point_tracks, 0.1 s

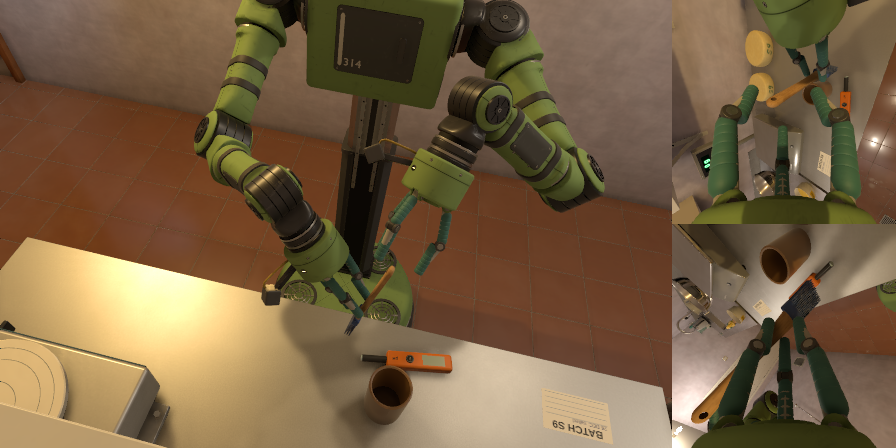R 31 124 729, 51 72 47, -76 11 64, 26. L 83 42 645, -45 87 22, -30 -38 87, 67. Camera 883, 6 -62 -79
0: (315.0, 248.5, 0.673)
1: (366.3, 300.9, 0.715)
2: (343.5, 300.9, 0.744)
10: (436.9, 177.5, 0.618)
11: (382.1, 240.3, 0.683)
12: (408.0, 267.5, 0.607)

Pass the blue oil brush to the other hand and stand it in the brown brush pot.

0: (314.9, 248.4, 0.672)
1: (359.7, 300.8, 0.723)
2: (349.6, 300.8, 0.736)
10: (432.9, 184.9, 0.621)
11: (378.7, 246.8, 0.685)
12: (404.0, 274.7, 0.609)
